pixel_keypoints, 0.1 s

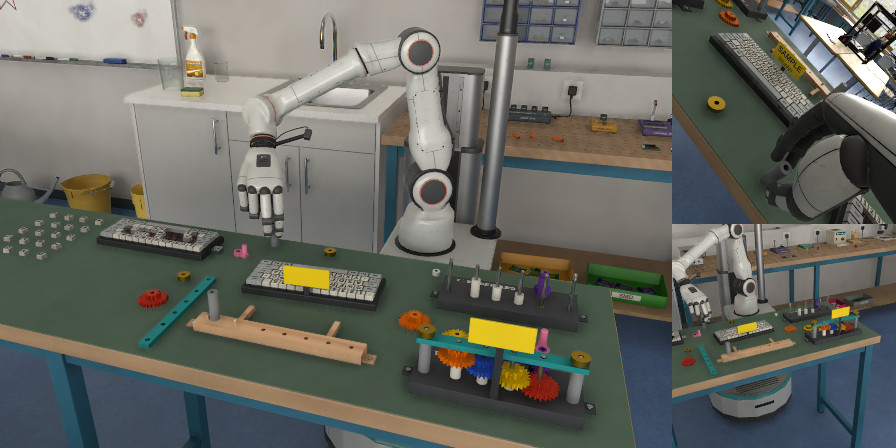R -154 6 1465, 0 93 37, 6 37 -93, 27, tips 21 42 177, 33 90 178, 9 91 178, -14 57 93, -31 55 84. Base. Camera 1513, 0 -91 -41

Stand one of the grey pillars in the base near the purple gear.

R435434499438498497437507503t501505500i500495500m500495500r500500499l501500500 B500500500
